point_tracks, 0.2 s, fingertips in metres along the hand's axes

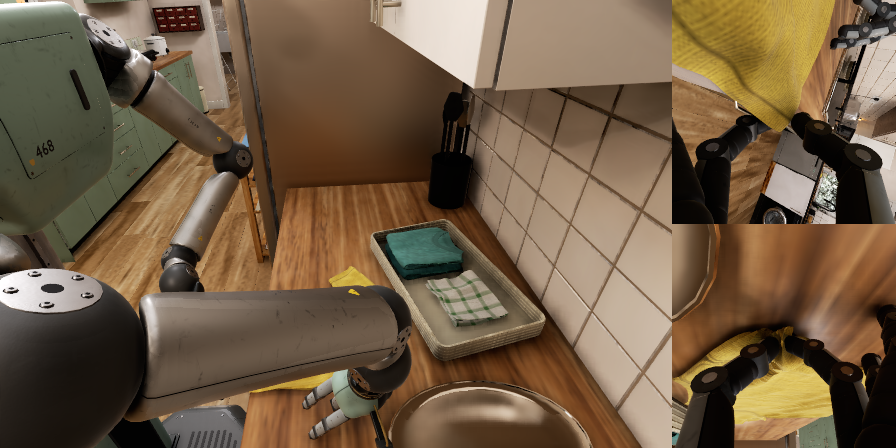R 32 304 619, -9 61 79, -93 23 -28, 1, tips 0 -12 145, 23 81 143, 0 7 147, -23 78 145. L -188 293 670, 59 73 -33, 26 -57 -78, 11, tips 0 16 145, 23 -99 132, 0 -13 147, -23 -99 132. Base. Camera 1524, -4 -83 -55
0: (364.2, 381.4, 0.524)
1: (359.4, 397.2, 0.622)
2: (348.1, 401.7, 0.616)
3 thumb: (0.000, -0.012, 0.145)
4 index: (0.023, 0.081, 0.143)
5 middle: (0.000, 0.007, 0.147)
6 ring: (-0.023, 0.078, 0.145)
10: (204.1, 326.5, 0.710)
11: (234.7, 378.0, 0.658)
12: (234.0, 381.7, 0.682)
13 thumb: (0.000, 0.016, 0.145)
14 index: (0.023, -0.099, 0.132)
15 middle: (0.000, -0.013, 0.147)
16 ring: (-0.023, -0.099, 0.132)
base: (0.000, 0.000, 0.000)

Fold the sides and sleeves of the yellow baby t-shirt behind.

0: (363.6, 383.2, 0.525)
1: (358.7, 398.6, 0.623)
2: (348.1, 402.9, 0.617)
3 thumb: (0.000, -0.002, 0.141)
4 index: (0.023, 0.078, 0.145)
5 middle: (0.000, -0.008, 0.140)
10: (204.4, 326.7, 0.713)
11: (234.8, 378.6, 0.665)
12: (234.3, 381.2, 0.681)
13 thumb: (0.000, 0.011, 0.145)
14 index: (0.023, -0.103, 0.129)
15 middle: (0.000, -0.007, 0.147)
16 ring: (-0.023, -0.103, 0.129)
